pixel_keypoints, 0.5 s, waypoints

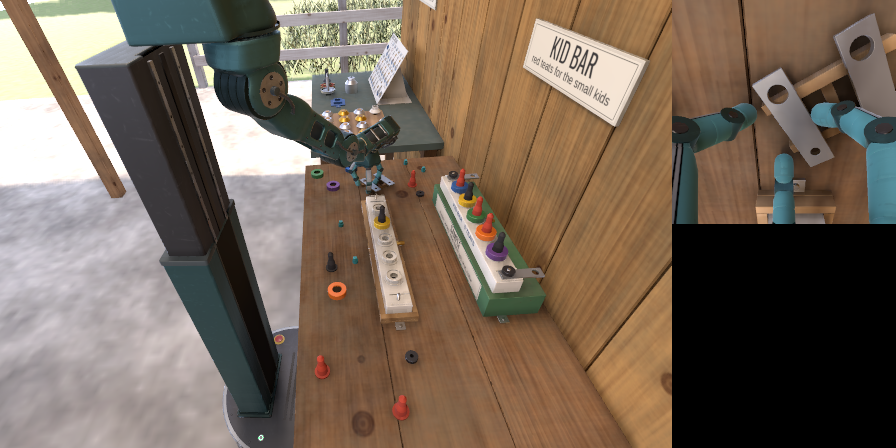R 115 -146 1303, 5 77 64, 89 26 -38, 53, tips 0 -35 152, 31 18 153, -30 17 153. Base. Camera 747, -5 -77 -64

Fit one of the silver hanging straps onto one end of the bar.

R529398498521438496536444500t500505500i495497500m504497500 B500500500
